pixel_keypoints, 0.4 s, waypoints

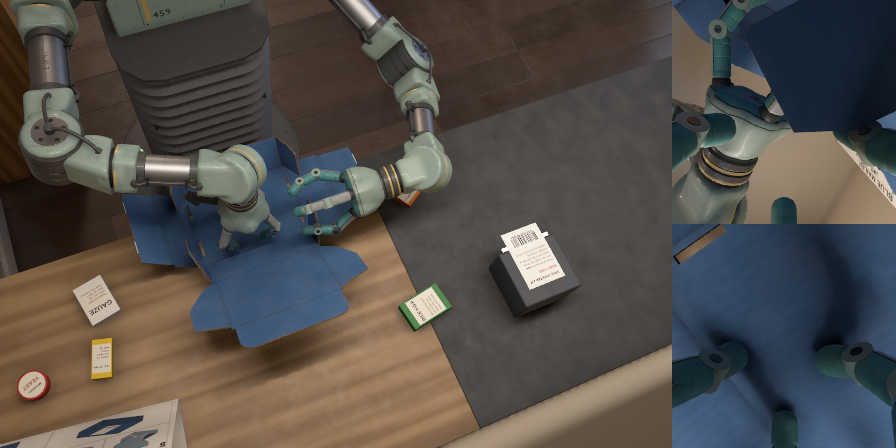R -172 14 1253, -6 40 92, 62 -71 35, 50, tips 0 -34 147, 27 15 147, -28 17 147. L -61 -25 1168, -95 31 -3, 25 80 55, 68, tips 0 42 147, 36 -21 147, -37 -21 147. Base. Camera 2024, 6 -39 -92

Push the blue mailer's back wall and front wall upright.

R406474508396536506424489510t500496501i510507503m495501501 L520423513466484514452421512t500500500i500500501m499500501 B500500500
